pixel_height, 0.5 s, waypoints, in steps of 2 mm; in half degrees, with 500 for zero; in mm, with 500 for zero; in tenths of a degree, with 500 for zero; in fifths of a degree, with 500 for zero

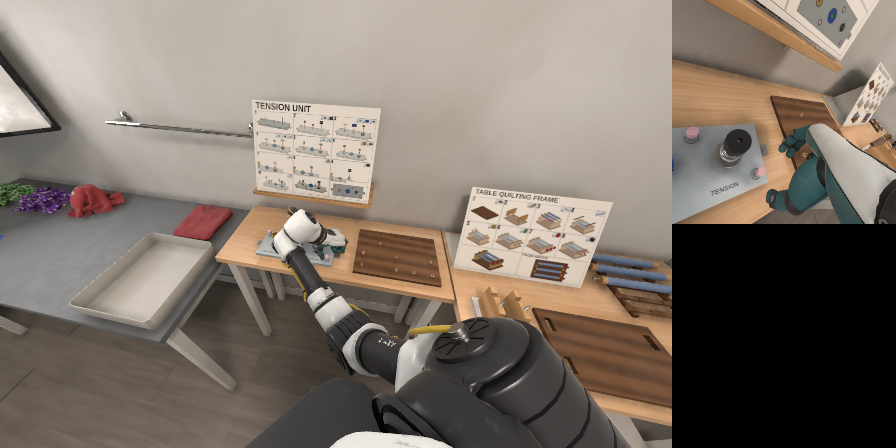R -11 612 520, 0 100 0, 82 0 57, 55, tips 14 12 125, 24 81 126, 6 82 126, -10 40 66, -22 39 59. Base. Head -37 41. Camera 1483, 1 67 74, 100 -1 0

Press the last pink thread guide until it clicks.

R339251448500475500499t500500500i500500500m500500500r500500500l500500499
